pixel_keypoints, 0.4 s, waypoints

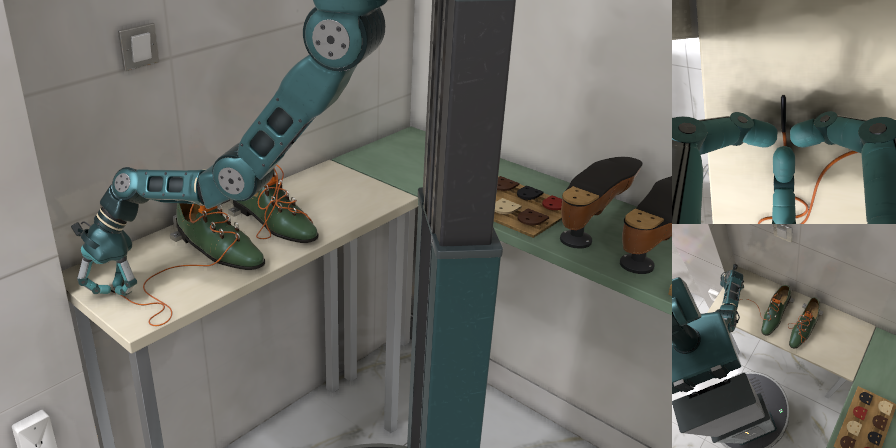R -462 140 1648, 1 87 49, 91 -21 35, 14, tips 0 -15 137, 13 7 137, -13 8 137. Base. Camera 934, -1 -87 -49

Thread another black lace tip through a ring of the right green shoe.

R272531503271607502290601503t500500500i500500500m500500500 B500500500
